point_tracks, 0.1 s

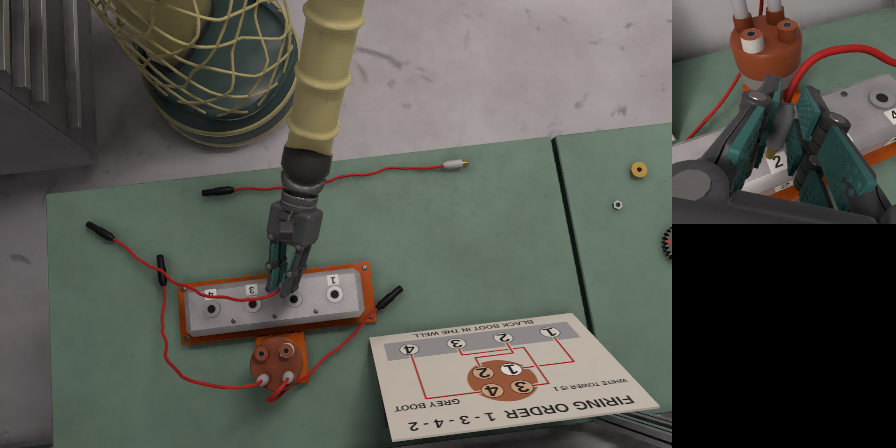R -96 105 1019, -20 92 33, -88 -32 35, 16. Camera 1175, 0 -18 -98
0: (294.1, 219.8, 0.980)
1: (290.9, 284.6, 1.012)
2: (273.7, 277.5, 1.025)

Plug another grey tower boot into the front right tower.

0: (286.4, 227.7, 0.977)
1: (282.6, 294.2, 0.998)
2: (272.4, 291.5, 1.004)
